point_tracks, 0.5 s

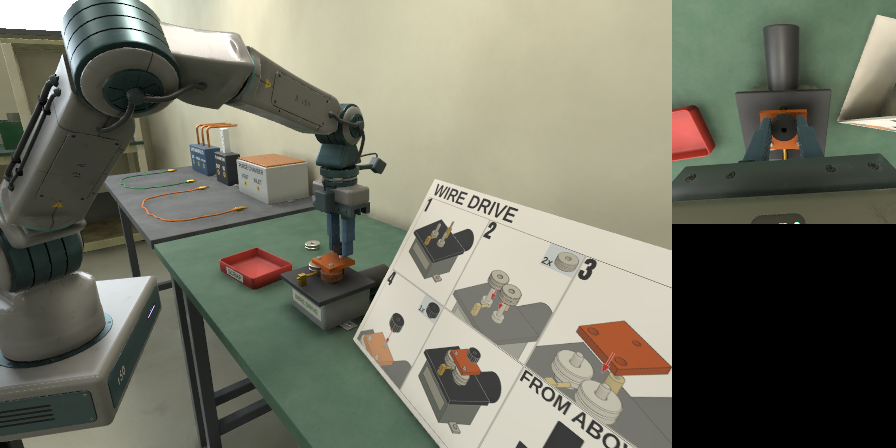R 9 42 759, 2 95 32, 62 23 -75, 29. Camera 1256, -2 -95 -32
0: (338.8, 182.9, 0.721)
1: (332.0, 241.7, 0.777)
2: (348.3, 248.8, 0.741)

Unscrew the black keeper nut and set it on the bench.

0: (337.2, 168.3, 0.702)
1: (332.5, 230.2, 0.755)
2: (344.5, 235.7, 0.725)
